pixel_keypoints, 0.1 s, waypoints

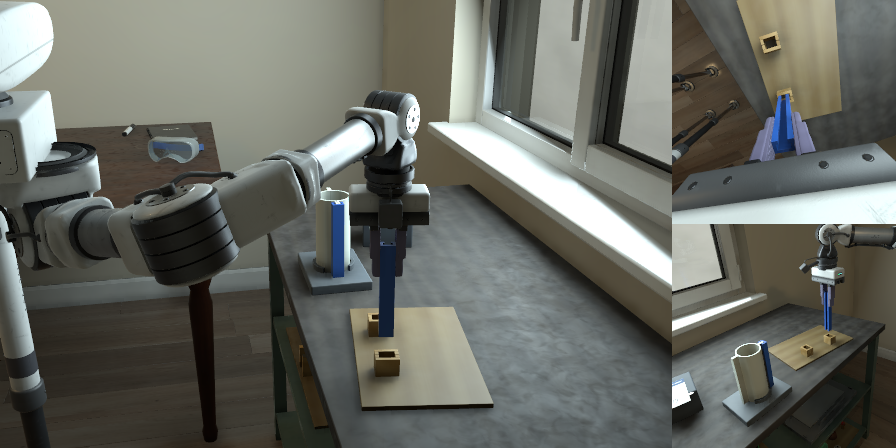R 75 63 1043, 1 93 35, 100 -1 0, 22. Base. Camera 609, 0 -93 -36

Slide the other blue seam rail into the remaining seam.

R540384539534497541546500534 B501501500
